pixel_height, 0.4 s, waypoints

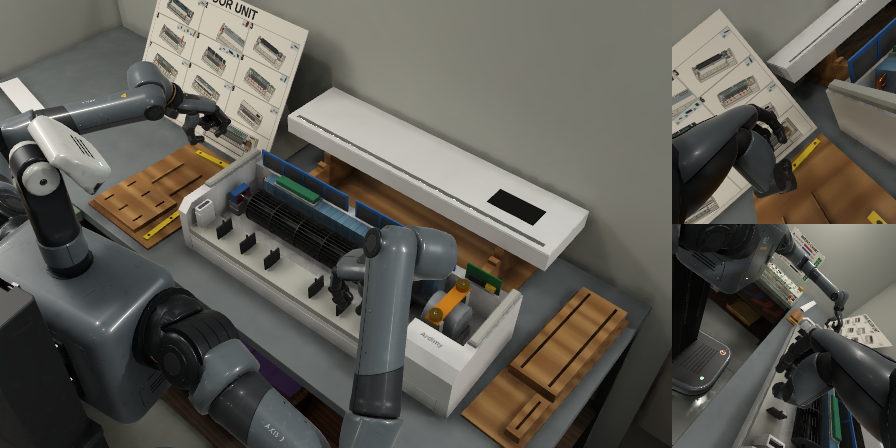R 28 940 782, -5 100 5, -80 -8 60, 15, tips 16 31 123, 25 63 125, 6 62 124, -13 40 67. L -302 1044 1378, 9 100 -3, -78 5 -62, 12, tips 18 -26 108, 26 -66 109, 6 -44 75, -13 -40 67. Base. Camera 1165, 0 69 72, 100 0 0

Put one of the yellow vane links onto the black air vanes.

R351303226500500500501t500499500i500500500m500501500r500500499 L208134095498466499501t500500500i500500500m500500500r500500500 B500500500
